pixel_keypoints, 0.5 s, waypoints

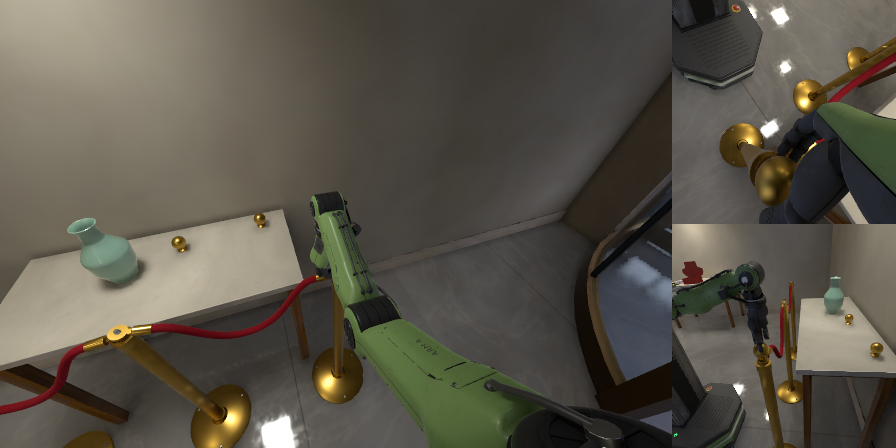R 7 116 769, 43 36 83, -63 77 -1, 58, tips 15 10 125, 24 84 125, 7 83 125, -10 41 66. Base. Camera 1547, 0 -74 -67

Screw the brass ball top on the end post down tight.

R506554474502539508503575493t500500500i500501500m500500500r500500500 B500500500
